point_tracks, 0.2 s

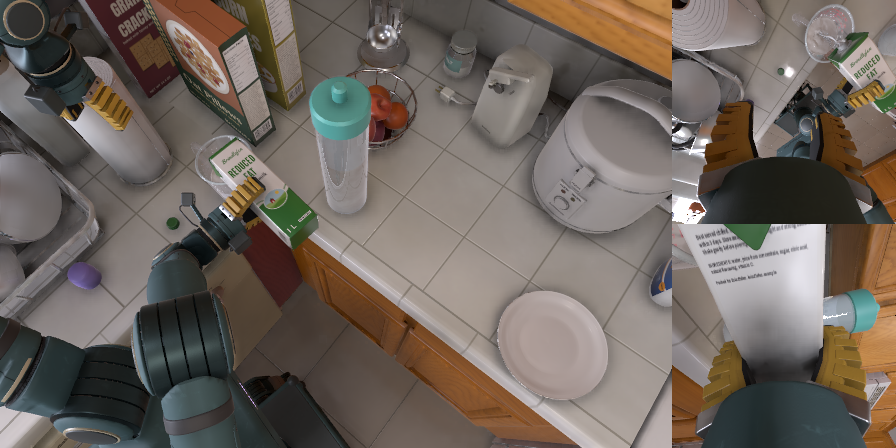R -142 -53 858, 71 -66 25, -1 -37 -93, 64. L -367 -168 699, 6 40 91, 96 22 -16, 60. Camera 1845, -5 -40 -91
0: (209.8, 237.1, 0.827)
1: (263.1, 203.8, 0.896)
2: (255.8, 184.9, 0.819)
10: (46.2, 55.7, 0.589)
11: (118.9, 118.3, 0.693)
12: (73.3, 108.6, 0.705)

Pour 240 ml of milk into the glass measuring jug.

0: (210.8, 238.8, 0.839)
1: (261.0, 202.8, 0.904)
2: (258.6, 190.6, 0.833)
10: (46.1, 55.7, 0.589)
11: (118.5, 118.3, 0.693)
12: (73.6, 108.7, 0.705)
